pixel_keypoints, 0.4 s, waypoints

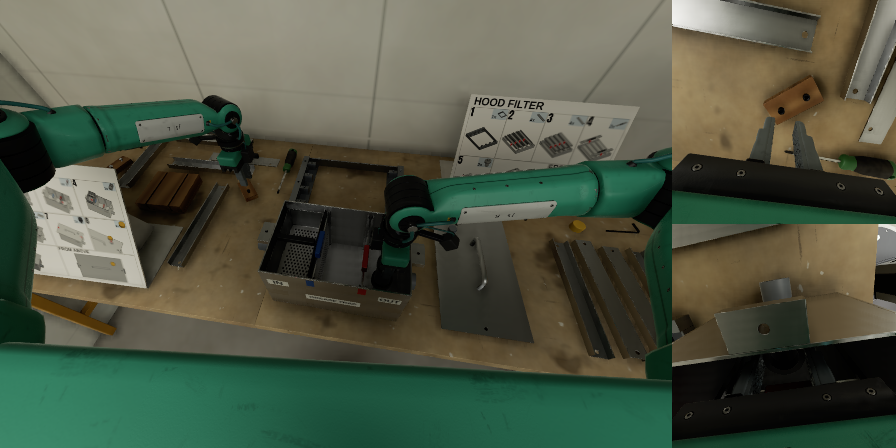R 115 89 598, -1 58 81, -16 80 -58, 45. L -272 -137 799, 0 60 80, 18 -79 59, 23. Base. Head 3 53. Camera 635, 0 -59 -80

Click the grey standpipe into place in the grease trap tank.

R559514502550542497549574505 L397381499413422503406440496 B500500500
